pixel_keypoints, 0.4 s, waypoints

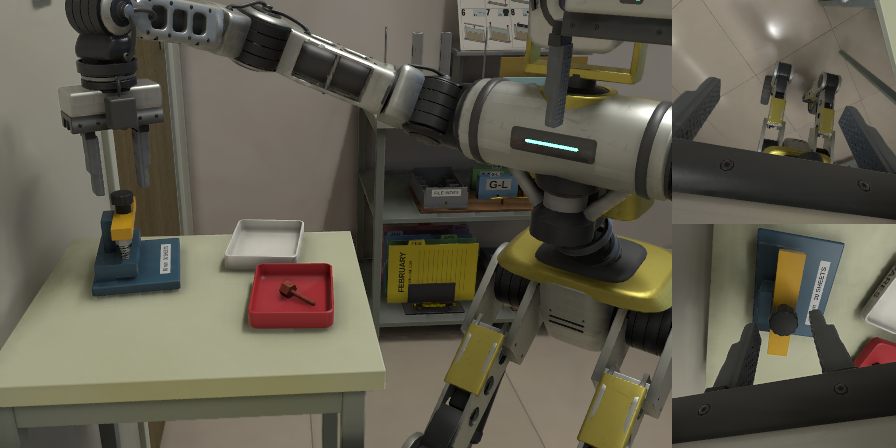R -272 -54 890, -1 93 38, 83 -20 52, 46. L 251 -88 621, -1 92 38, -77 -25 59, 110. Base. Camera 418, 0 -92 -38

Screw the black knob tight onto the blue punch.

R327201474298352472349348476 L806141500 B500500500
